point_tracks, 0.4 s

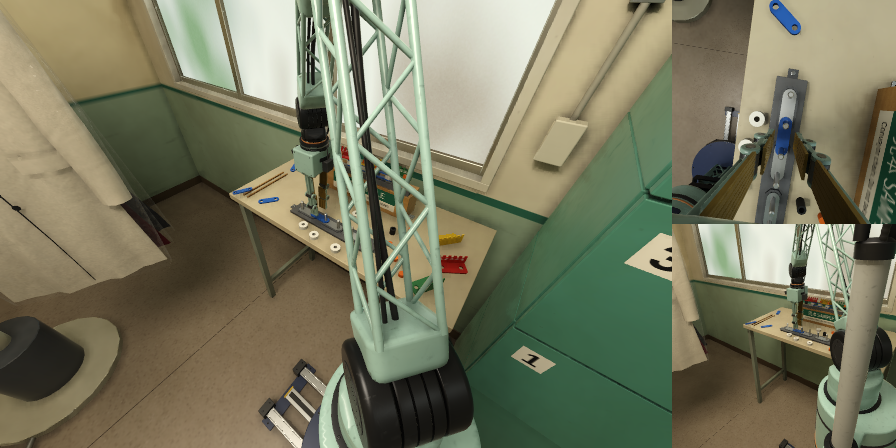R -65 -68 947, 0 73 68, 60 -55 58, 38. Base. Camera 665, 0 -74 -68
0: (315.7, 177.2, 0.865)
1: (312.5, 208.7, 0.930)
2: (322.4, 200.8, 0.964)
base: (0.000, 0.000, 0.000)

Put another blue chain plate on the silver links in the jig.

0: (297.7, 164.5, 0.873)
1: (296.8, 197.8, 0.932)
2: (304.9, 188.5, 0.975)
